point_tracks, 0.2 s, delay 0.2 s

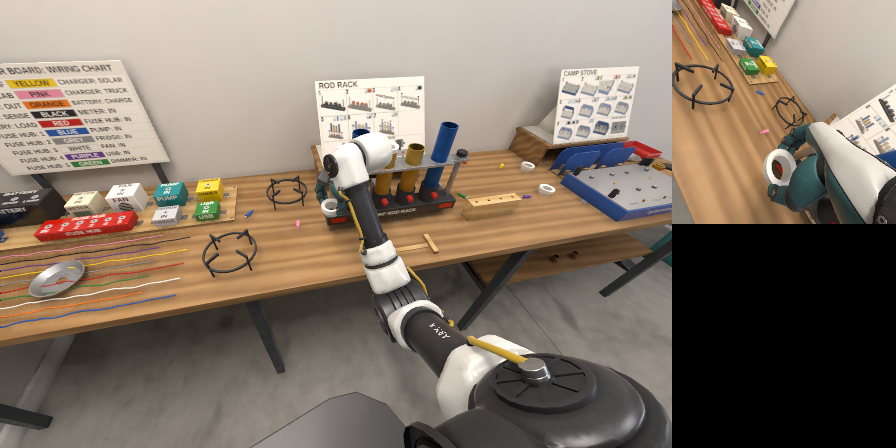R -13 -52 696, -1 72 69, -63 -55 55, 48, tips 15 16 124, 25 78 125, 6 79 125, -10 42 57, -22 41 52. Base. Head -28 42. Camera 649, 2 -72 -70
0: (330.4, 165.6, 0.612)
1: (338.2, 210.5, 0.677)
2: (322.9, 198.0, 0.714)
3: (0.015, 0.016, 0.124)
4: (0.025, 0.078, 0.125)
5: (0.006, 0.079, 0.125)
6: (-0.010, 0.042, 0.057)
7: (-0.022, 0.041, 0.052)
base: (0.000, 0.000, 0.000)
head: (-0.487, 0.733)

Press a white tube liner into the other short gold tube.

0: (366.2, 135.5, 0.586)
1: (366.8, 184.5, 0.652)
2: (356.3, 174.2, 0.686)
3: (0.017, 0.053, 0.113)
4: (0.022, 0.058, 0.121)
5: (0.006, 0.060, 0.120)
6: (-0.011, 0.043, 0.056)
7: (-0.022, 0.042, 0.051)
base: (0.000, 0.000, -0.001)
